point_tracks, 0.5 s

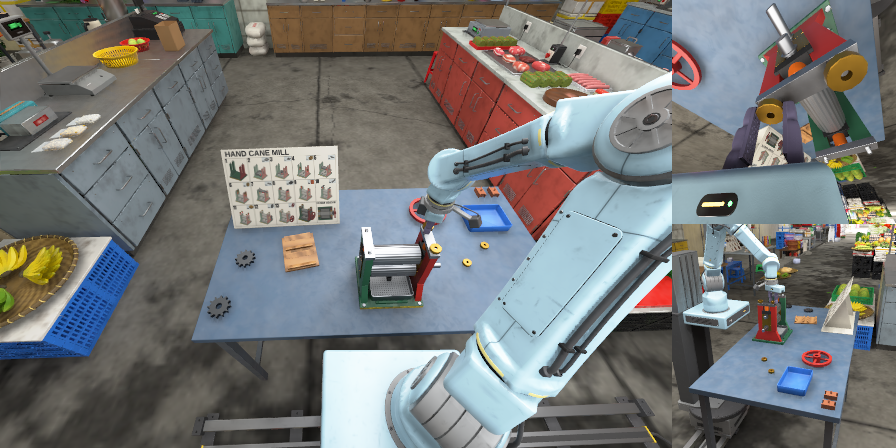R 249 12 687, 0 65 76, -34 71 -61, 27. Base. Head 0 49. Camera 778, 0 -65 -76
0: (440.8, 195.1, 0.596)
1: (427.7, 221.3, 0.702)
2: (425.6, 233.9, 0.673)
base: (0.000, 0.000, 0.000)
head: (-0.002, 0.860)

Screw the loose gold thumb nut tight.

0: (440.9, 195.2, 0.595)
1: (428.6, 220.2, 0.704)
2: (425.7, 236.1, 0.667)
